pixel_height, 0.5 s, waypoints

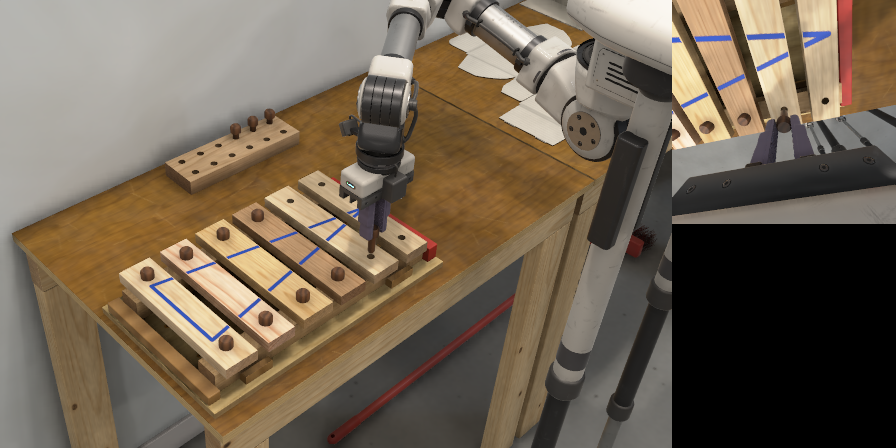R 92 865 1070, 0 100 0, 72 0 69, 19. Base. Camera 994, 3 63 78, 100 -4 0

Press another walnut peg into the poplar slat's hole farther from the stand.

R371243094500500500481 B500500500
